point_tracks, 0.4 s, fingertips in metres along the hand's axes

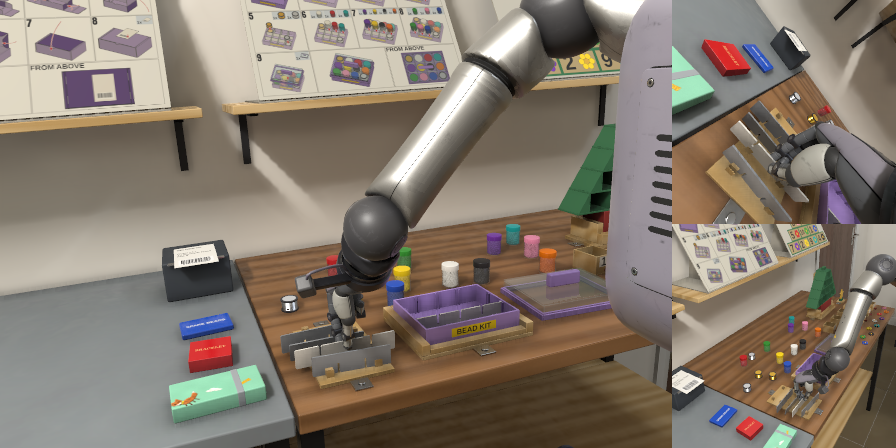R 13 153 700, 7 96 26, -30 -23 92, 0, tips 13 33 105, 20 45 105, 5 45 104, -9 34 52. Base. Camera 367, -7 -96 -26
0: (338.9, 252.4, 0.668)
1: (347.2, 340.9, 0.690)
2: (342.4, 334.4, 0.709)
3 thumb: (0.013, 0.033, 0.105)
4 index: (0.020, 0.045, 0.105)
5 middle: (0.005, 0.045, 0.104)
6 ring: (-0.009, 0.034, 0.052)
base: (0.000, 0.000, 0.000)

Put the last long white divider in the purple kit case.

0: (357.1, 209.5, 0.672)
1: (364.9, 298.9, 0.694)
2: (359.7, 293.5, 0.713)
3 thumb: (0.014, 0.038, 0.103)
4 index: (0.020, 0.043, 0.106)
5 middle: (0.005, 0.044, 0.104)
6 ring: (-0.009, 0.035, 0.052)
